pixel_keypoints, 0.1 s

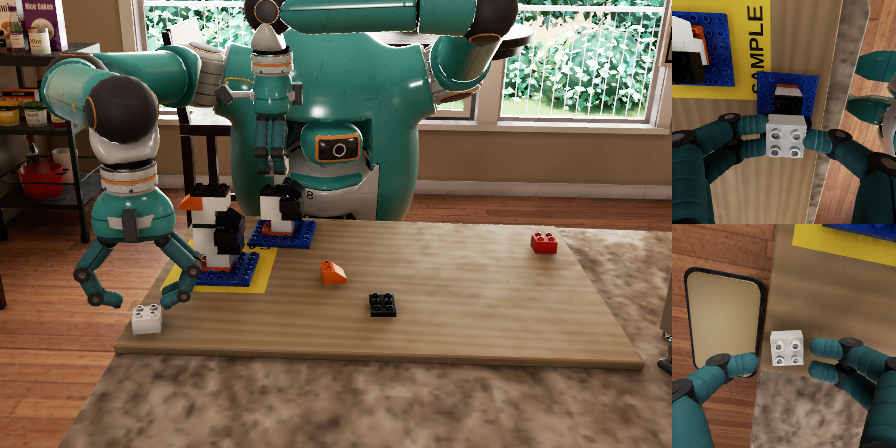R -229 96 812, -1 93 38, 98 -5 17, 43, tips 0 -31 129, 12 29 131, -12 29 131. L -91 -81 1039, 0 92 38, 6 -38 92, 26, tips 0 23 129, 12 -20 130, -12 -20 131. Base. Camera 438, 1 -93 -38

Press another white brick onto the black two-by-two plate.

R299478500279622499338615500t500500501i500500500m500500500 L432316510436427503432437516t500491496i500508497m500508496 B500500500
